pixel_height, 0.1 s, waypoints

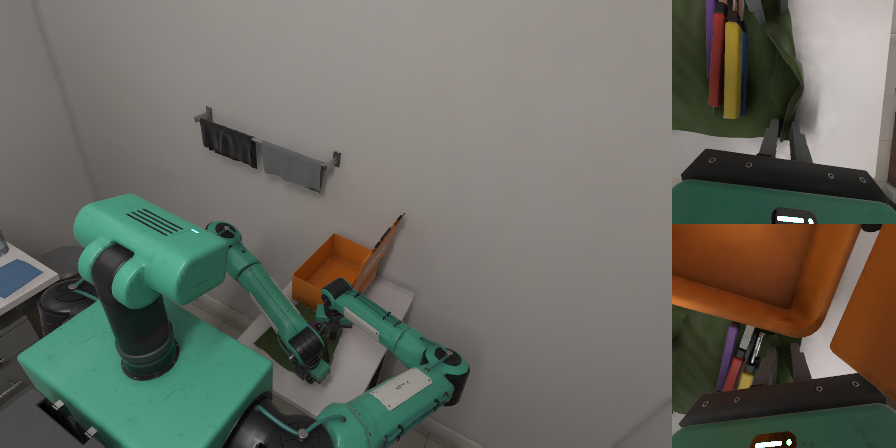R 97 1045 780, 4 100 8, 100 -4 -7, 21. L 37 1042 633, 12 97 23, 78 5 -63, 17. Base. Camera 1063, 6 61 79, 99 -10 0

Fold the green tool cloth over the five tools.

R332333015500501500500 L311374017500500500500 B500500500
